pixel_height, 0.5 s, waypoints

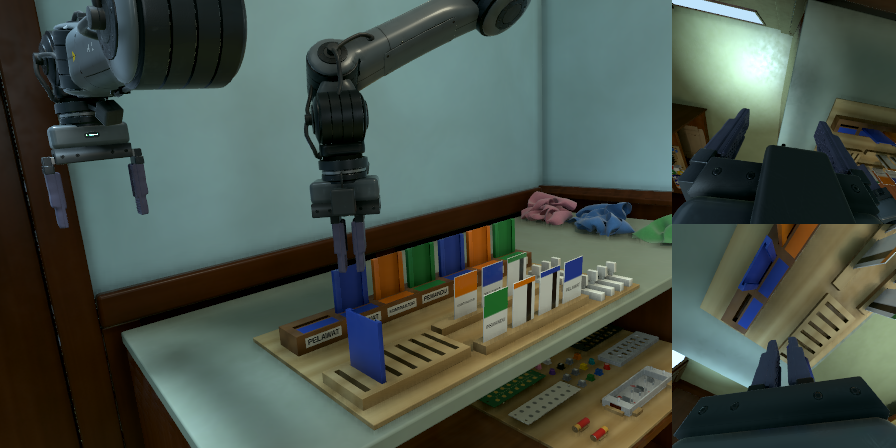R 5 197 683, 0 100 0, 99 0 -12, 15. L -340 90 677, 0 100 0, 82 0 57, 94. Base. Camera 349, -2 20 98, 100 9 0

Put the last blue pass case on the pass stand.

R359294133500418500500 L102211259 B500500500
